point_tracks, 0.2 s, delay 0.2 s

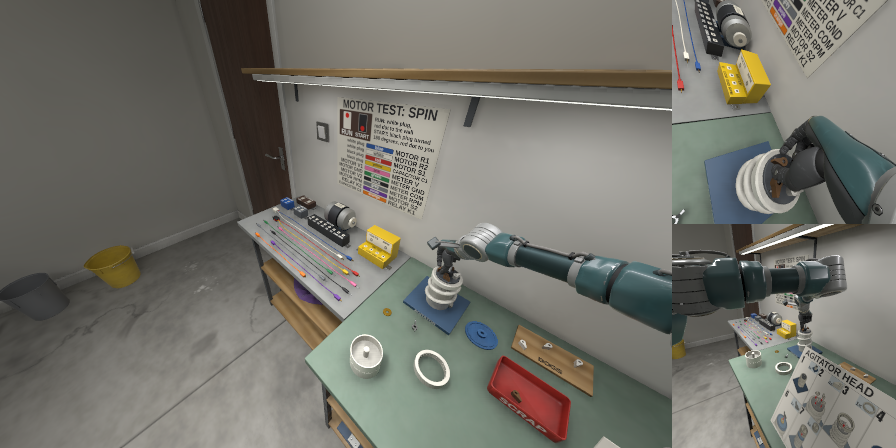R 343 140 728, 2 81 58, 9 -58 81, 8, tips 16 31 124, 15 65 126, 6 43 74, -10 40 66, -22 39 60. Base. Head 0 35. Camera 707, 0 -82 -58
0: (451.0, 237.5, 0.659)
1: (441.7, 269.3, 0.717)
2: (439.2, 263.0, 0.740)
3: (0.016, 0.031, 0.124)
4: (0.015, 0.065, 0.126)
5: (0.006, 0.043, 0.074)
6: (-0.010, 0.040, 0.066)
7: (-0.022, 0.039, 0.060)
base: (0.000, 0.000, 0.000)
head: (0.001, 0.611)

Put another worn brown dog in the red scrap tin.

0: (451.3, 237.7, 0.658)
1: (441.8, 268.9, 0.719)
2: (439.7, 263.7, 0.737)
3: (0.015, 0.035, 0.124)
4: (0.016, 0.060, 0.126)
7: (-0.021, 0.040, 0.059)
